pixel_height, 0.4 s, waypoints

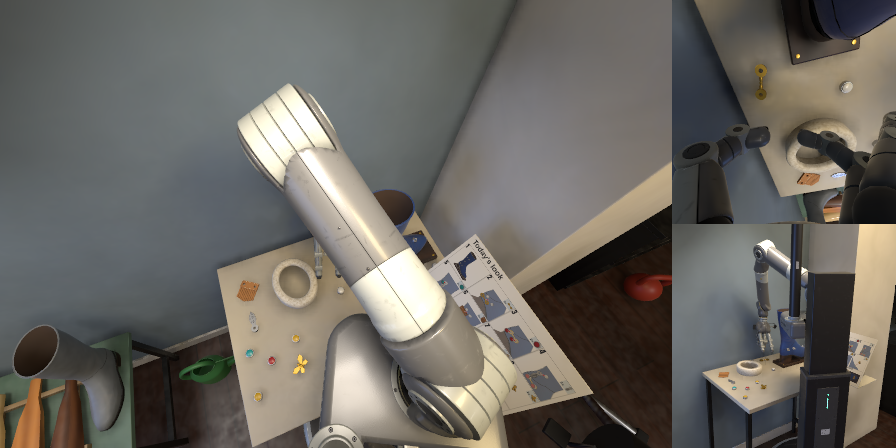R -34 884 468, -7 100 -5, 10 -4 -99, 32, tips 0 -29 158, 30 124 157, 0 27 160, -30 124 157. Base. Head 5 59. Camera 1004, 0 86 52, 100 0 0

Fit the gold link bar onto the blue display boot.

R341239042505534491499t500500500i500500500m500500501r500500500 B500500500
